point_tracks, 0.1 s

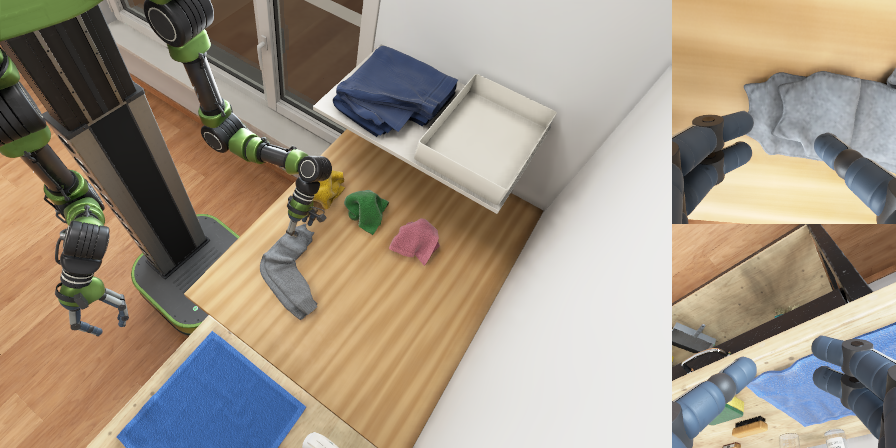R -536 237 1006, 20 77 61, 86 -43 27, 37, tips 0 -27 146, 12 27 146, -12 27 146. L -110 9 1357, -5 52 86, -58 68 -44, 41, tips 0 29 146, 12 -29 147, -12 -29 147. Base. Camera 1241, 5 -52 -85
0: (79.0, 289.1, 0.933)
1: (95.3, 329.4, 0.999)
2: (119.7, 317.4, 1.014)
3: (0.000, -0.027, 0.146)
4: (0.012, 0.027, 0.146)
5: (-0.012, 0.027, 0.146)
10: (299.6, 205.0, 1.254)
11: (294.5, 232.5, 1.344)
12: (306.3, 219.2, 1.371)
13: (0.000, 0.029, 0.146)
14: (0.012, -0.029, 0.147)
15: (-0.012, -0.029, 0.147)
base: (0.000, 0.000, 0.000)

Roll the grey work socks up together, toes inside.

0: (79.0, 289.0, 0.933)
1: (95.4, 329.4, 0.999)
2: (119.7, 317.3, 1.014)
3: (0.000, -0.028, 0.145)
10: (297.1, 209.0, 1.261)
11: (292.6, 235.6, 1.350)
12: (303.0, 224.2, 1.375)
13: (0.000, 0.024, 0.146)
14: (0.012, -0.024, 0.147)
15: (-0.012, -0.024, 0.147)
